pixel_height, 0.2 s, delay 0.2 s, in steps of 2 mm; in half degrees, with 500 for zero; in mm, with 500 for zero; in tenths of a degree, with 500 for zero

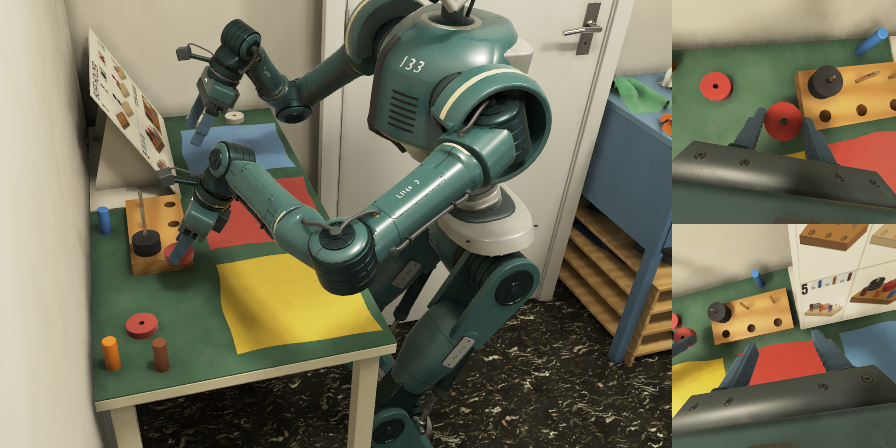R -265 618 1254, -47 87 -15, -30 0 95, 75. L -253 718 987, -50 87 4, 5 -1 100, 51. Base. Camera 1583, 2 55 83, 100 -4 0

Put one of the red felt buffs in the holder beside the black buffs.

R193129482 L164219446499504500497 B500500500
